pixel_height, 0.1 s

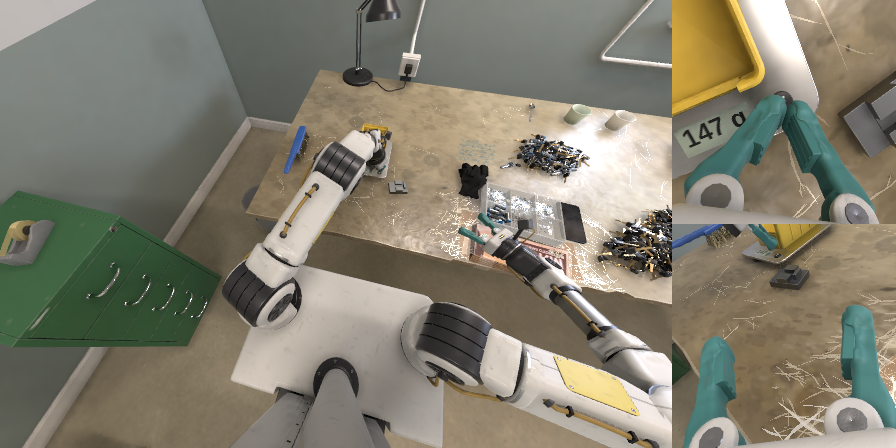R 405 585 316, -54 19 82, 83 1 55, 72. L 169 663 610, 32 91 27, 64 0 -77, 0. Camera 716, 0 88 48, 100 0 0

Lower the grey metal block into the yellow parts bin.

R472223131500500500500 L379166054500501500501
